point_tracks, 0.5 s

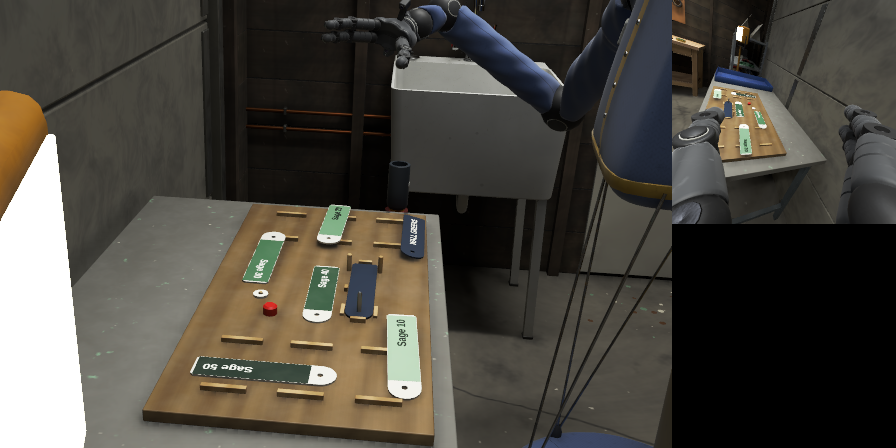R 64 -381 1674, -50 38 -78, -84 -44 32, 152, tips 0 -92 177, 15 90 178, -15 90 178. Base. Camera 606, 4 -92 -38
0: (389.5, 34.9, 1.767)
1: (399.5, 60.6, 1.646)
2: (331.2, 30.8, 1.701)
3: (0.000, -0.092, 0.177)
4: (0.015, 0.090, 0.178)
5: (-0.015, 0.090, 0.178)
base: (0.000, 0.000, 0.000)

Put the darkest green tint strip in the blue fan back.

0: (388.9, 34.8, 1.765)
1: (399.0, 60.6, 1.644)
2: (330.6, 30.7, 1.699)
base: (-0.004, 0.034, 0.241)
